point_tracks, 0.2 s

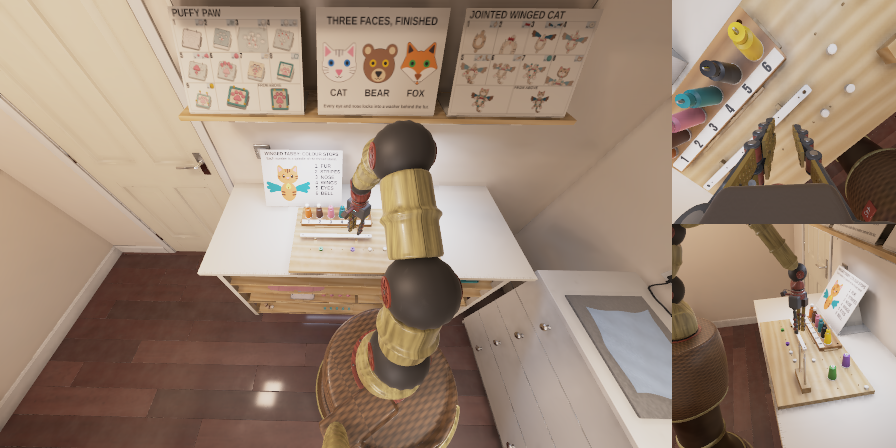R 90 23 1025, -1 61 79, 72 55 -42, 28. Base. Camera 1812, 0 -61 -80
0: (357.0, 211.0, 0.929)
1: (350.8, 225.2, 1.034)
2: (358.7, 231.1, 1.015)
base: (0.000, 0.000, 0.000)

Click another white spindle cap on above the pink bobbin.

0: (365.8, 219.0, 0.925)
1: (359.4, 232.1, 1.032)
2: (366.4, 238.9, 1.009)
